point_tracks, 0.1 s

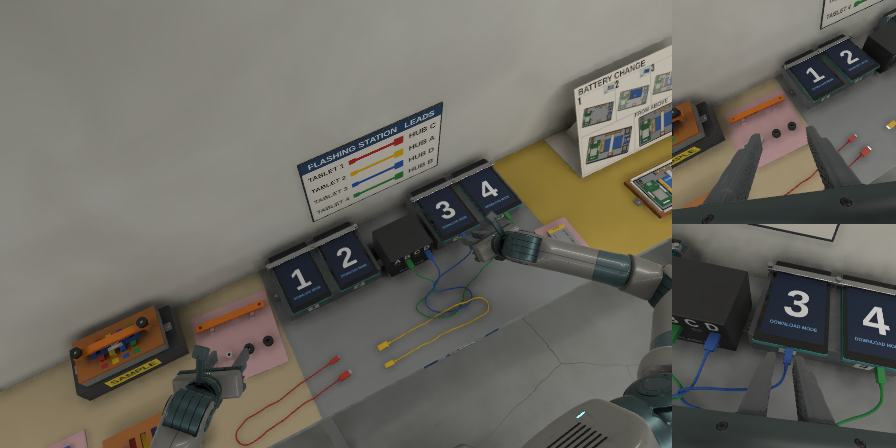R 385 41 1437, -22 -6 97, 87 -47 17, 24. L -237 294 1115, 6 -12 99, 99 -10 -7, 60. Base. Camera 2179, -11 -53 -84
0: (491.4, 241.0, 1.321)
1: (463.0, 240.9, 1.434)
2: (475.7, 233.6, 1.441)
10: (211.9, 378.3, 0.996)
11: (246.0, 354.0, 1.112)
12: (210.7, 356.9, 1.118)
base: (0.000, 0.000, 0.000)

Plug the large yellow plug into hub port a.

0: (492.6, 246.9, 1.294)
1: (460.2, 250.8, 1.401)
2: (470.8, 241.0, 1.413)
